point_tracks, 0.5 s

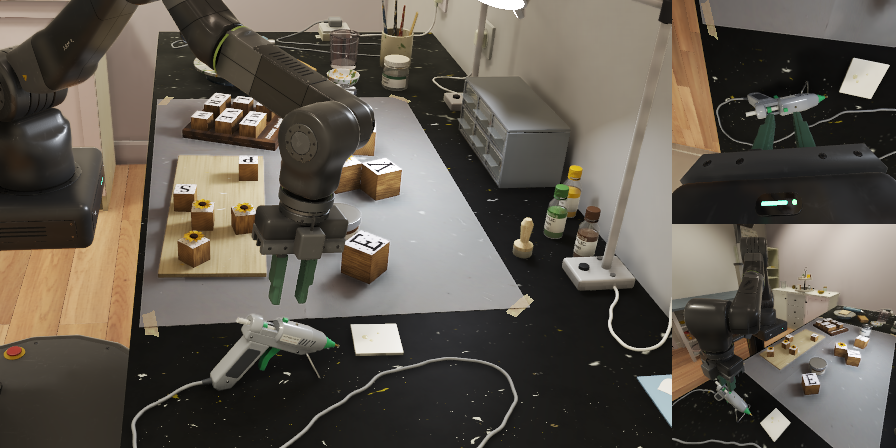R -63 91 1110, -18 88 44, 92 -1 40, 26. Base. Camera 764, 5 -87 -49
0: (302.4, 211.7, 1.057)
1: (271.0, 292.7, 1.101)
2: (303.5, 291.2, 1.119)
base: (0.000, 0.000, 0.000)

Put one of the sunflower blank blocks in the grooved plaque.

0: (294.1, 190.7, 1.088)
1: (258.2, 270.9, 1.129)
2: (304.0, 268.8, 1.154)
